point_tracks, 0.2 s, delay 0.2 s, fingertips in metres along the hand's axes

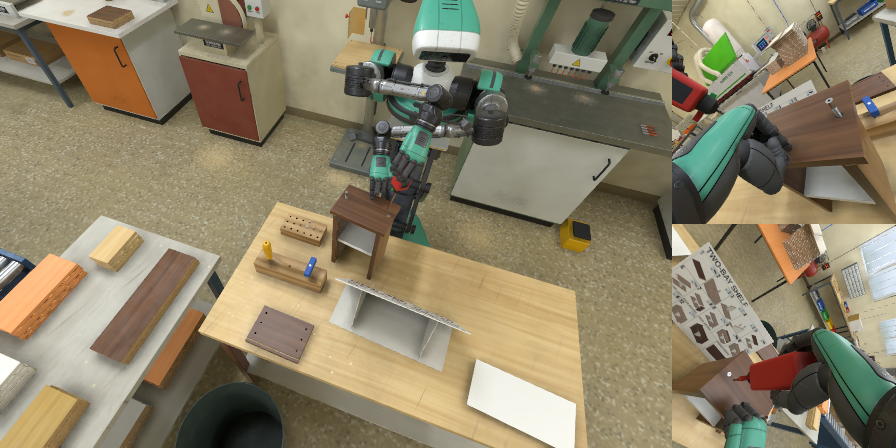R 198 -149 995, -35 51 78, -22 77 -60, 38, tips 12 21 124, 22 78 126, 4 69 125, -12 61 121, -27 66 109. L 126 -99 1176, -7 82 56, 7 -56 83, 0, tips 21 -44 80, 17 -54 126, 6 -44 75, -10 -40 66, -22 -39 60. Base. Camera 1209, 3 -60 -80
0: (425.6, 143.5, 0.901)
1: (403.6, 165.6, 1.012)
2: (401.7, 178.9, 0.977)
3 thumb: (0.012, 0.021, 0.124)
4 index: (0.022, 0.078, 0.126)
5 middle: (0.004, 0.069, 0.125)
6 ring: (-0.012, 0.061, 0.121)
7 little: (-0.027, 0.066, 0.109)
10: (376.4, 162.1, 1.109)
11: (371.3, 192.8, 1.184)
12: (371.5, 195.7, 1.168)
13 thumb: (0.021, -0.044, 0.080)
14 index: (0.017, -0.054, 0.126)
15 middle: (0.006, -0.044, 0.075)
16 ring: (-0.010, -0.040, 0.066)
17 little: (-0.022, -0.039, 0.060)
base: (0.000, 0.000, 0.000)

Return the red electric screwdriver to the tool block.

0: (426.5, 142.2, 0.894)
1: (404.0, 166.2, 1.001)
2: (402.6, 176.1, 0.975)
3 thumb: (0.013, 0.037, 0.120)
4 index: (0.021, 0.061, 0.123)
5 middle: (0.005, 0.066, 0.124)
10: (376.1, 165.9, 1.117)
11: (371.6, 195.7, 1.195)
12: (371.7, 198.6, 1.178)
13 thumb: (0.022, -0.045, 0.080)
14 index: (0.016, -0.051, 0.125)
16 ring: (-0.010, -0.041, 0.066)
